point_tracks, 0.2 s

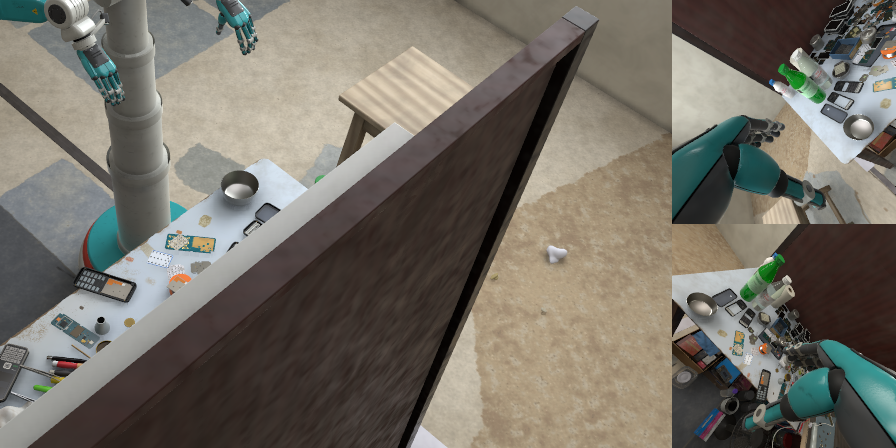R -432 -258 1645, -12 61 78, 75 57 -34, 63, tips 10 -8 81, 14 69 82, 3 70 83, -8 70 80, -19 69 68. L -208 -365 1739, -12 61 78, -75 -57 34, 63, tips 10 8 81, 14 -69 82, 3 -70 83, -8 -70 80, -19 -69 68. Camera 2251, 12 -61 -78
0: (100.2, 36.7, 1.551)
1: (91.8, 74.9, 1.659)
2: (120.8, 97.8, 1.631)
3: (0.010, -0.008, 0.081)
4: (0.014, 0.069, 0.082)
5: (0.003, 0.070, 0.083)
6: (-0.008, 0.070, 0.080)
7: (-0.019, 0.069, 0.068)
10: (232.5, -9.2, 1.645)
11: (216.4, 29.8, 1.753)
12: (245.9, 50.7, 1.724)
13: (0.010, 0.008, 0.081)
14: (0.014, -0.069, 0.082)
15: (0.003, -0.070, 0.083)
16: (-0.008, -0.070, 0.080)
17: (-0.019, -0.069, 0.068)

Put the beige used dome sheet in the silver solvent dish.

0: (100.2, 36.6, 1.551)
1: (93.4, 76.1, 1.657)
2: (119.1, 96.5, 1.632)
3: (0.010, -0.008, 0.080)
4: (0.011, 0.069, 0.081)
5: (0.003, 0.041, 0.073)
6: (-0.008, 0.042, 0.076)
7: (-0.018, 0.053, 0.073)
